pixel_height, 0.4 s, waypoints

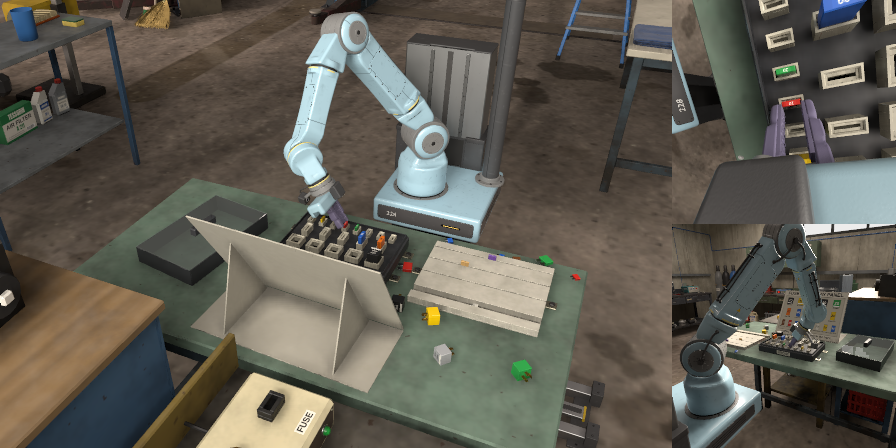R 12 889 1355, 51 83 -23, -42 1 -91, 18. Base. Camera 941, 0 56 83, 100 1 0

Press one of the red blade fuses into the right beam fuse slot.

R342219048501500500515 B500500500
